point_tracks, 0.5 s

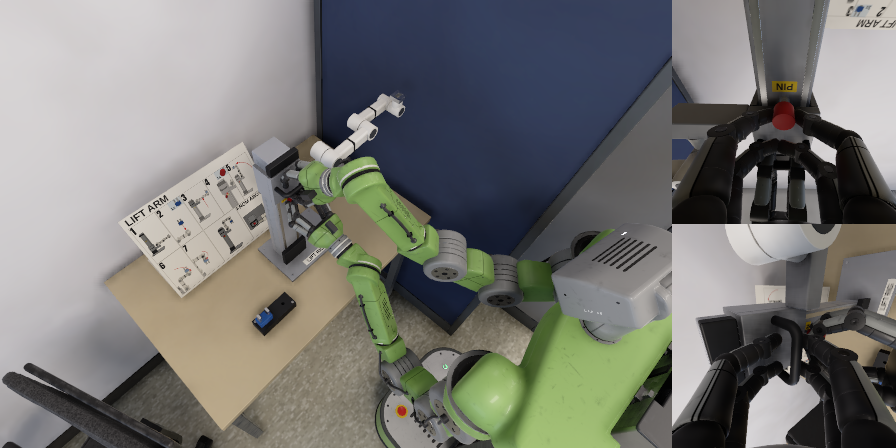R -100 -96 921, -59 -6 80, 48 77 41, 10, tips 19 -9 147, 18 17 149, -18 17 148, -18 -9 146. L -103 -64 969, -69 -72 9, -68 60 -42, 17, tips 18 16 146, 18 -17 147, -18 -11 142, -18 -1 140. Base. Camera 1860, 2 -55 -83
0: (321.3, 181.9, 0.825)
1: (289.9, 178.1, 0.915)
2: (296.5, 188.3, 0.927)
3: (0.019, -0.009, 0.147)
4: (0.018, 0.017, 0.149)
5: (-0.018, 0.017, 0.148)
6: (-0.018, -0.009, 0.146)
10: (326.9, 232.2, 0.958)
11: (289.1, 202.0, 0.962)
12: (299.7, 193.8, 0.977)
13: (0.018, 0.016, 0.146)
14: (0.018, -0.017, 0.147)
15: (-0.018, -0.011, 0.142)
16: (-0.018, -0.001, 0.140)
base: (0.000, 0.000, 0.000)

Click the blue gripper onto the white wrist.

0: (322.2, 179.3, 0.816)
1: (291.3, 177.3, 0.908)
2: (295.7, 184.2, 0.916)
4: (0.018, -0.009, 0.137)
5: (-0.018, -0.008, 0.138)
6: (-0.018, -0.010, 0.146)
10: (335.1, 238.5, 0.948)
11: (299.0, 206.2, 0.954)
12: (305.2, 201.2, 0.963)
13: (0.018, -0.010, 0.134)
14: (0.019, 0.020, 0.126)
15: (-0.018, 0.006, 0.133)
16: (-0.018, -0.016, 0.131)
